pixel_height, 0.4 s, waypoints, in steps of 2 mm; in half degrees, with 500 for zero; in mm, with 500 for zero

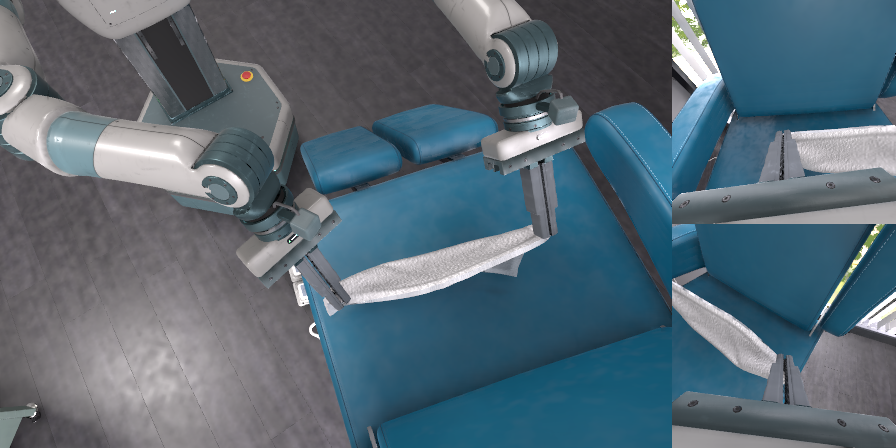R -34 605 109, 40 82 -42, -72 0 -69, 4. L 286 604 213, 28 67 -68, -92 -1 -39, 2. Camera 1472, -6 93 35, 100 6 0

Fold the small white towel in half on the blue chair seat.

R336294436500499500499 L550228436498502498499
